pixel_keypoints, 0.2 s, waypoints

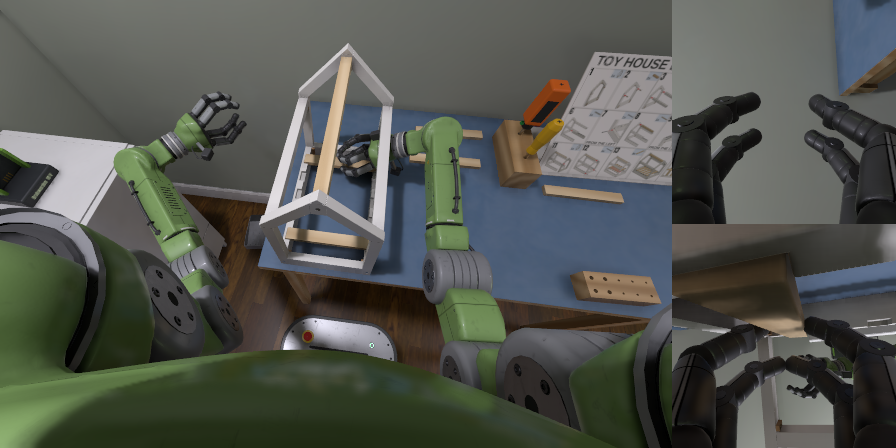R 22 -183 733, -82 3 57, -30 82 -48, 27, tips 18 -19 147, 18 24 146, -18 8 142, -18 -6 141. L -262 -287 688, 74 -61 30, 0 44 90, 40, tips 18 28 146, 18 -28 146, -18 -28 147, -18 28 147. Base. Camera 644, 0 -44 -90

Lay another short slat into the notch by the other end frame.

R547386501510388505504410498t500493499i500507500m500515502r500484503 L356368499403347504394316494t500500499i500500500m500500500r500501499 B499500500
